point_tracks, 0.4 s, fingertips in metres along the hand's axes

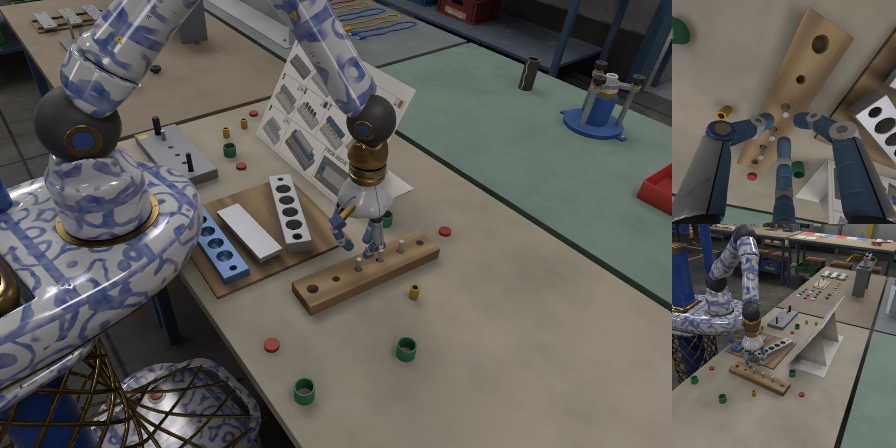R 46 36 913, -3 76 65, -48 -58 66, 27, tips 0 -21 147, 18 10 147, -18 11 147. Base. Camera 707, 3 -76 -64
0: (364.6, 190.0, 0.835)
1: (367.1, 251.1, 0.897)
2: (354.0, 235.4, 0.928)
3 thumb: (0.000, -0.021, 0.147)
4 index: (0.018, 0.010, 0.147)
5 middle: (-0.018, 0.011, 0.147)
base: (0.000, 0.000, 0.000)

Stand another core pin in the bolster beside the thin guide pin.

0: (363.5, 198.0, 0.845)
1: (366.0, 257.9, 0.908)
2: (353.1, 242.2, 0.939)
3 thumb: (0.000, -0.022, 0.147)
4 index: (0.019, 0.011, 0.147)
5 middle: (-0.019, 0.011, 0.147)
